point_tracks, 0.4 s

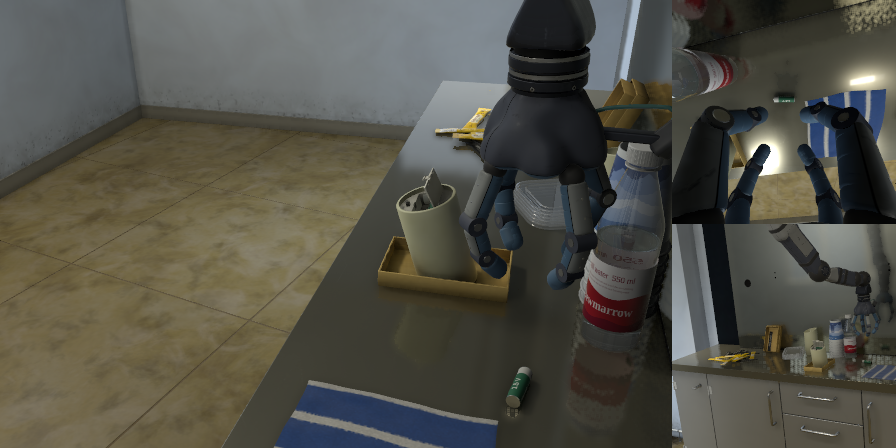R 175 26 598, 7 89 45, -95 19 -23, 56, tips 0 -36 147, 36 0 147, 0 36 147, -36 0 147. Base. Camera 453, -2 -89 -45
0: (543.2, 121.3, 0.544)
1: (571.9, 243.6, 0.607)
2: (495.1, 261.0, 0.589)
3: (0.000, -0.036, 0.147)
4: (0.036, 0.000, 0.147)
5: (0.000, 0.036, 0.147)
6: (-0.036, 0.000, 0.147)
base: (0.000, 0.000, 0.000)

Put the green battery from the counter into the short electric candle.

0: (540.8, 145.1, 0.553)
1: (569.7, 263.2, 0.616)
2: (493.5, 281.0, 0.598)
